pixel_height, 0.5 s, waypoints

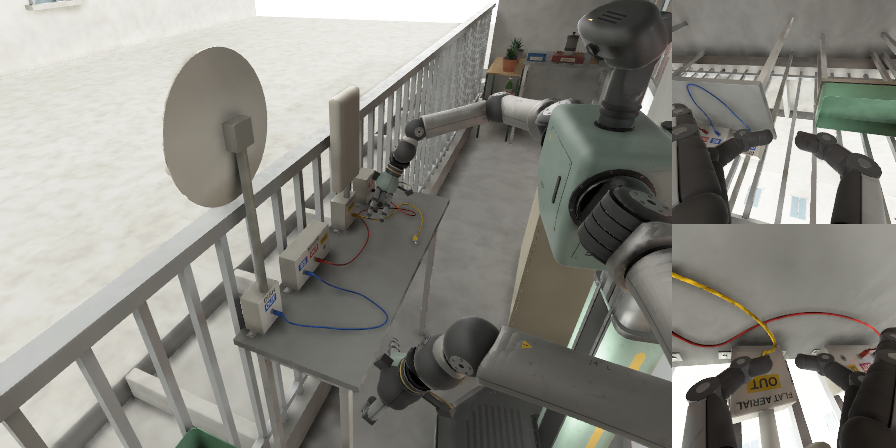R 108 782 1278, -46 86 -20, -1 -23 -97, 23, tips 0 -21 129, 23 102 130, 0 19 131, -23 101 131. L 55 697 483, -35 86 38, -55 14 -82, 22, tips 0 21 129, 23 -101 131, 0 -19 131, -23 -103 129. Base. Camera 866, -2 55 84, 100 3 0

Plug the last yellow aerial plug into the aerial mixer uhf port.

R388211090505434506499t500500500i500501500m500500500r500501499 L375392169500500500501t500500500i500498498r500501501 B500500500
